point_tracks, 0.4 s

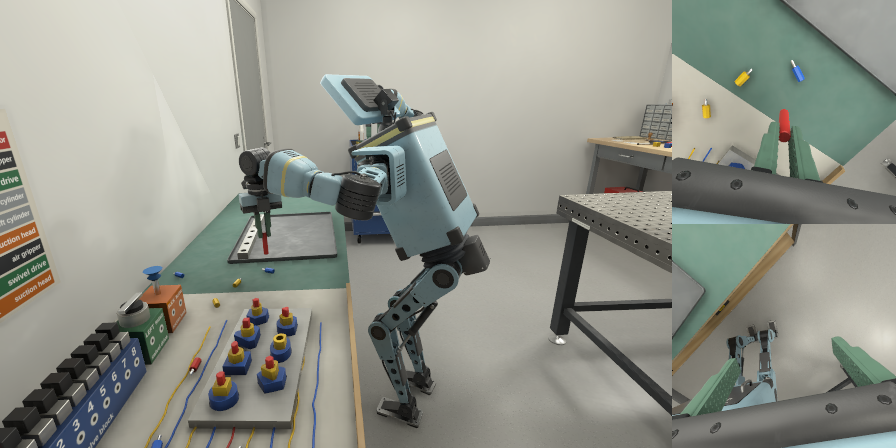R 185 -411 1752, 4 94 33, 49 -30 82, 110. L -210 26 1063, 4 94 33, 91 -17 37, 13. Base. Camera 528, -4 -94 -33
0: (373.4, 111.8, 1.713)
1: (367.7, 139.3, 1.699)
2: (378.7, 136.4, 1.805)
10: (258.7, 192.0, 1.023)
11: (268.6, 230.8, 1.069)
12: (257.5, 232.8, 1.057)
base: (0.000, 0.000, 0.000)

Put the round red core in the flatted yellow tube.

0: (373.4, 111.8, 1.713)
1: (367.8, 139.3, 1.699)
2: (378.8, 136.4, 1.805)
10: (260.9, 203.8, 0.901)
11: (269.4, 247.7, 0.944)
12: (261.8, 249.1, 0.937)
